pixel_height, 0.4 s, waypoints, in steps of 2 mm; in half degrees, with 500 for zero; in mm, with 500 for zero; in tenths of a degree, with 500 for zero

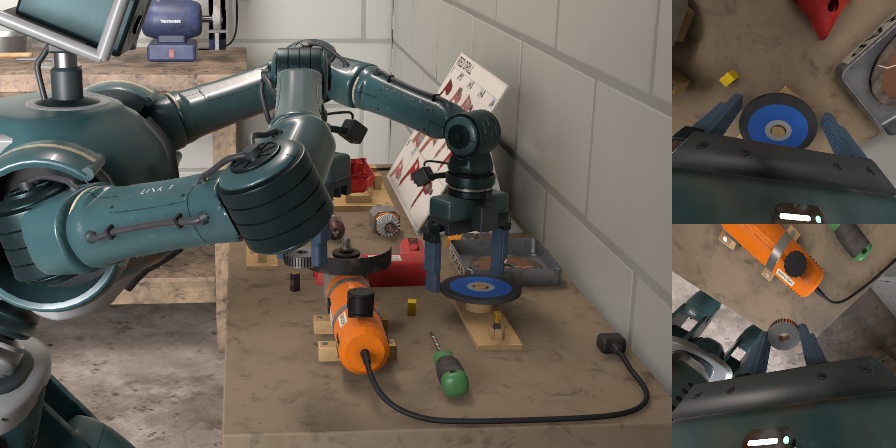R -37 400 1261, 1 100 0, 83 -1 -56, 40. L 192 519 1528, -1 100 0, 83 1 56, 110. Base. Camera 1367, 0 28 96, 100 -1 0

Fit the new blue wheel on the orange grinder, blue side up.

R301250484500500500461 L467279421500500500500 B500500500
